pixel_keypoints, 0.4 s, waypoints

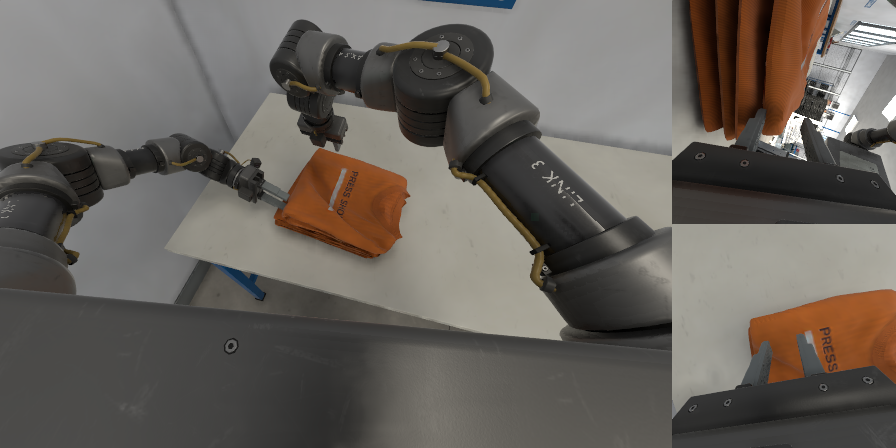R -17 -225 668, 15 13 98, 93 32 -19, 36. L -150 -65 671, 88 46 9, 29 -38 -88, 49. Base. Head 5 60. Camera 646, 0 -50 -87

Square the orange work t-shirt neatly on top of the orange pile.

L413437495 B500500500 E500500
